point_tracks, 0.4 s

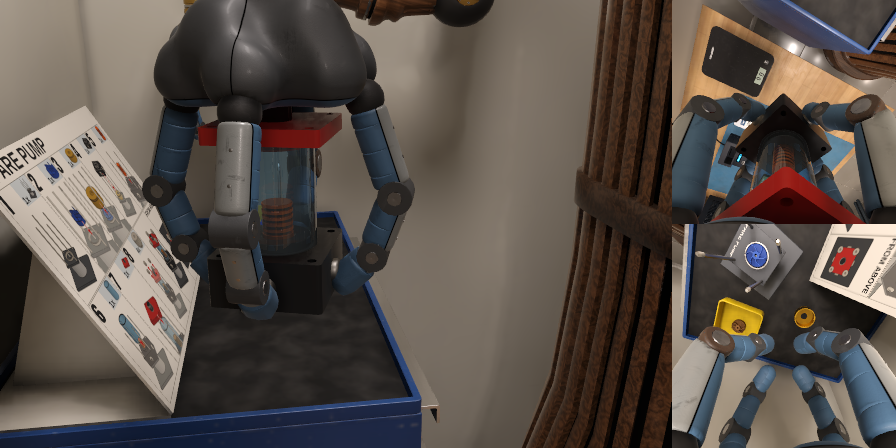R -205 -158 1060, 2 95 31, -95 -8 30, 37, tips 0 -29 179, 29 0 179, 0 28 179, -28 0 179. L -37 27 421, 2 95 31, 19 -31 93, 65, tips 0 41 179, 42 1 178, 0 -43 178, -43 1 178. Base. Camera 382, -2 -95 -31
0: (206.1, 54.1, 1.023)
1: (227.5, 129.0, 1.052)
2: (196.7, 127.9, 1.069)
3: (0.000, -0.029, 0.179)
4: (0.029, 0.000, 0.179)
5: (0.000, 0.028, 0.179)
6: (-0.028, 0.000, 0.179)
10: (269.1, 78.3, 0.383)
11: (294.8, 241.9, 0.460)
12: (259.2, 289.8, 0.381)
13: (0.000, 0.041, 0.179)
14: (0.042, 0.001, 0.178)
15: (0.000, -0.043, 0.178)
16: (-0.043, 0.001, 0.178)
base: (0.000, 0.000, 0.000)

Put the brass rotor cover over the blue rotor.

0: (189.6, 58.5, 1.032)
1: (200.2, 134.8, 1.044)
2: (191.2, 129.7, 1.093)
10: (268.9, 76.9, 0.383)
11: (292.0, 244.2, 0.453)
12: (262.8, 283.5, 0.388)
13: (-0.001, 0.015, 0.168)
14: (0.008, 0.003, 0.161)
15: (0.000, -0.009, 0.161)
16: (-0.008, 0.002, 0.161)
